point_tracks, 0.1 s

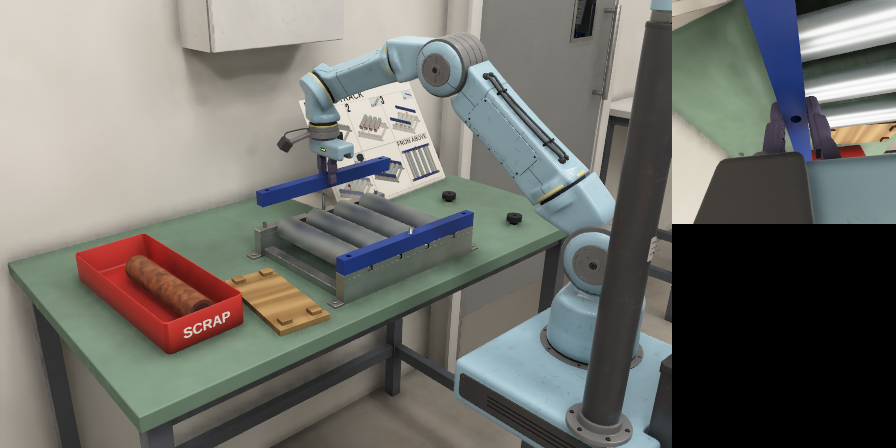R -26 -106 1437, 1 92 39, 64 29 -71, 22. Base. Camera 589, -1 -93 -38
0: (322.2, 121.4, 1.391)
1: (317.5, 172.6, 1.452)
2: (329.4, 177.0, 1.423)
base: (0.000, 0.000, 0.000)

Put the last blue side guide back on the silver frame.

0: (319.1, 124.0, 1.403)
1: (317.1, 175.9, 1.456)
2: (322.7, 178.1, 1.442)
